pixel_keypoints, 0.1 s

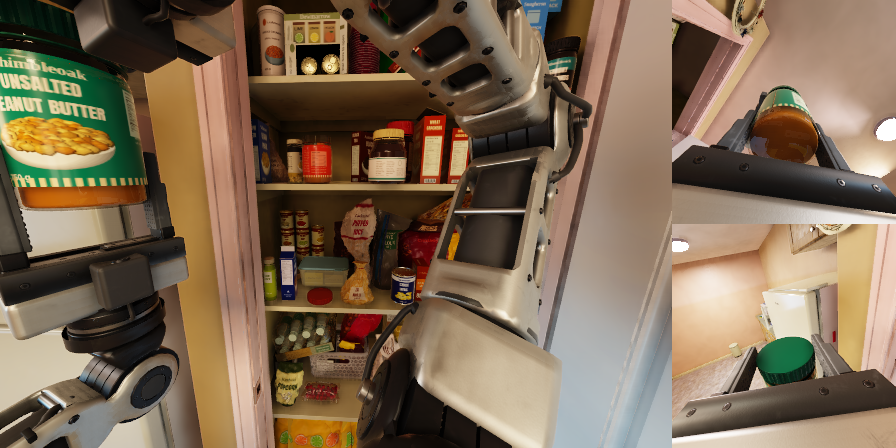R -204 -142 163, -90 -2 44, 44 -19 88, 73. L -207 -50 183, 0 -98 -21, -49 18 -85, 74. Camera 1310, 0 -98 -21

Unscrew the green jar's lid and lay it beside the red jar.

R302105492121141526291244472 L280609499164408603315412428
